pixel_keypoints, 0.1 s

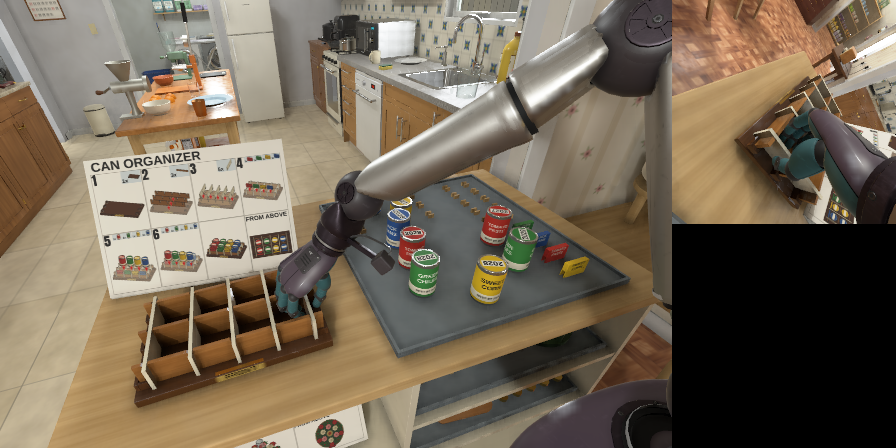R -51 152 611, 0 68 73, -84 40 -37, 20, tips 15 29 125, 21 65 125, 4 64 126, -13 62 122, -28 64 109. Base. Camera 528, -5 -82 -57

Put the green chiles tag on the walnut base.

R467561494480613493463627496t500500500i500498500m500500500r500501500l500501500 B500500500
